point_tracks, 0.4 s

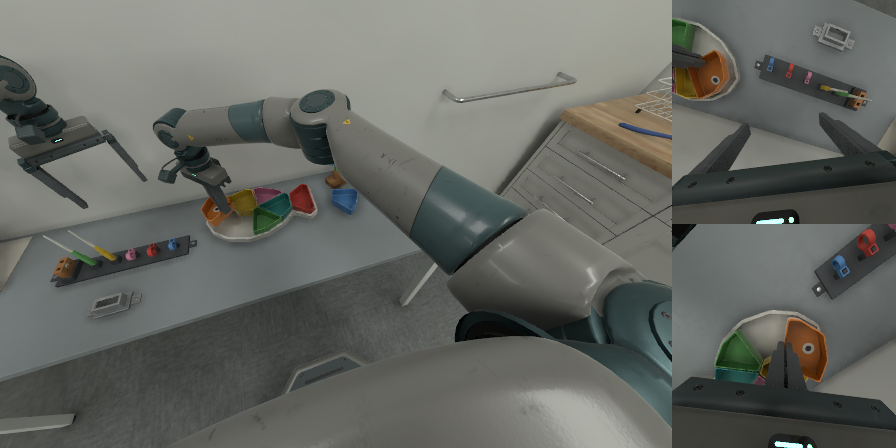R -344 -47 694, 0 61 79, -89 -37 28, 2. L -586 -92 589, 0 60 80, -71 56 -43, 128. Base. Camera 604, 0 -61 -79
0: (206.4, 177.9, 0.599)
1: (226.5, 209.0, 0.691)
2: (221.1, 206.6, 0.697)
10: (68.6, 148.1, 0.493)
11: (78.2, 202.6, 0.557)
12: (142.1, 174.5, 0.620)
base: (0.000, 0.000, 0.000)

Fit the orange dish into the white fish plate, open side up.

0: (206.8, 180.2, 0.604)
1: (226.6, 210.4, 0.697)
2: (221.8, 208.2, 0.702)
10: (69.3, 147.8, 0.493)
11: (78.7, 202.3, 0.557)
12: (142.6, 174.3, 0.621)
